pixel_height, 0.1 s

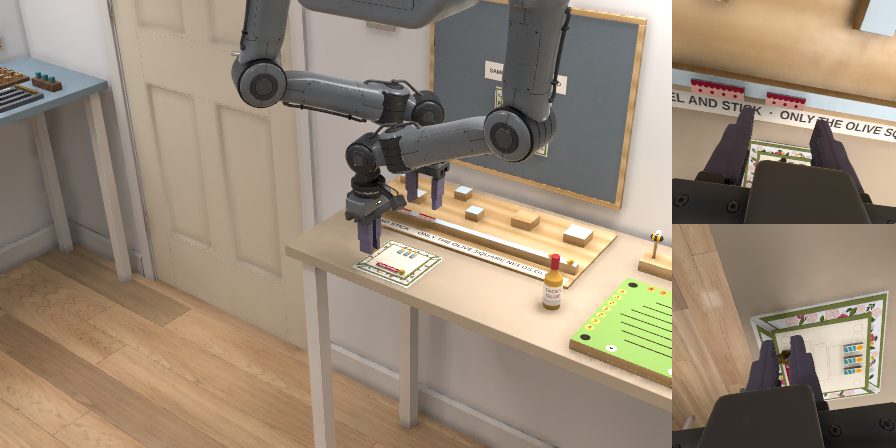R 35 914 1553, 0 100 0, 63 0 77, 14. L 160 881 1686, 0 100 0, 79 0 -62, 53. Base. Camera 963, -2 48 87, 100 4 0

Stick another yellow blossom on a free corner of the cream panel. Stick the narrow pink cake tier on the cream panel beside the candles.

R369247041500500500497 L424201074
